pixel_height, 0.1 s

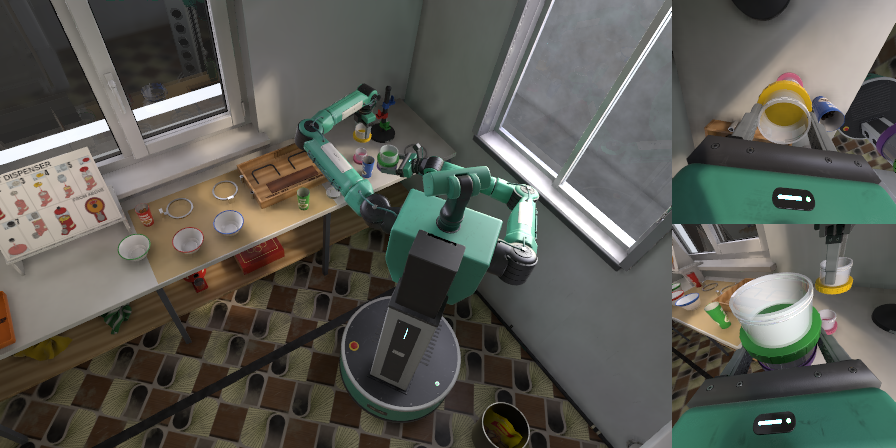R 277 1450 1417, -84 34 41, 44 0 90, 87. L 171 1445 1615, 0 100 1, 54 1 -84, 65. Base. Camera 1618, 3 80 60, 100 -3 0

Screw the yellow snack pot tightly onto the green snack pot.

R387162168500500500494 L362130173500500500497
